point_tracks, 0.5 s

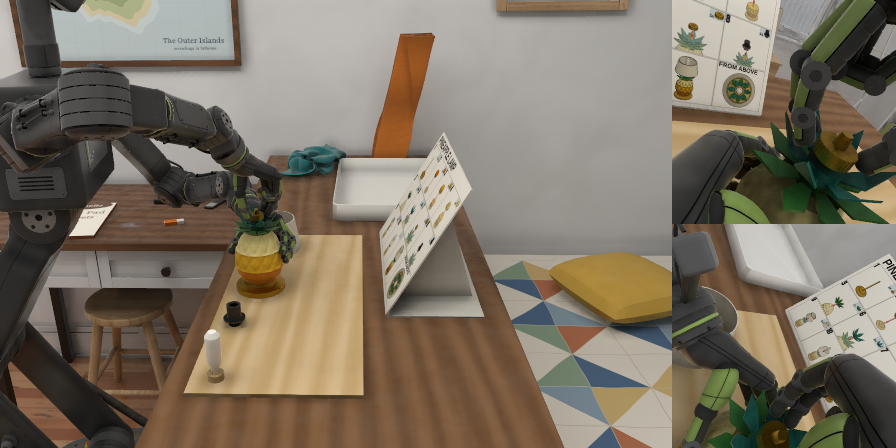R -160 -25 1313, 1 92 39, 70 -28 66, 29, tips 15 25 125, 24 70 126, 6 68 126, -10 41 66, -21 39 59. L -159 54 1344, -12 76 -63, -99 -4 14, 92, tips 15 8 124, 21 -97 125, 4 -100 125, -12 -99 121, -28 -93 107. Base. Camera 650, -1 -93 -38
0: (252.4, 153.4, 1.267)
1: (246.5, 213.9, 1.297)
2: (265.4, 207.3, 1.329)
3: (0.015, 0.025, 0.125)
4: (0.024, 0.070, 0.126)
5: (0.006, 0.068, 0.126)
6: (-0.010, 0.041, 0.066)
7: (-0.021, 0.039, 0.059)
10: (269.1, 205.8, 1.420)
11: (232.0, 247.7, 1.352)
12: (284.6, 250.4, 1.336)
13: (0.015, 0.008, 0.124)
14: (0.021, -0.097, 0.125)
15: (0.004, -0.100, 0.125)
16: (-0.012, -0.099, 0.121)
17: (-0.028, -0.093, 0.107)
base: (0.000, 0.000, 0.000)

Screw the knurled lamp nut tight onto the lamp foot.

0: (252.6, 154.5, 1.267)
1: (250.8, 213.3, 1.305)
2: (261.6, 210.1, 1.321)
3: (0.016, 0.040, 0.121)
4: (0.023, 0.061, 0.124)
5: (0.006, 0.058, 0.123)
6: (-0.010, 0.041, 0.063)
7: (-0.021, 0.039, 0.057)
10: (268.8, 206.6, 1.420)
11: (235.2, 248.6, 1.351)
12: (280.6, 251.1, 1.338)
13: (0.014, -0.022, 0.127)
14: (0.019, -0.076, 0.126)
15: (0.005, -0.088, 0.125)
16: (-0.011, -0.092, 0.122)
17: (-0.028, -0.093, 0.108)
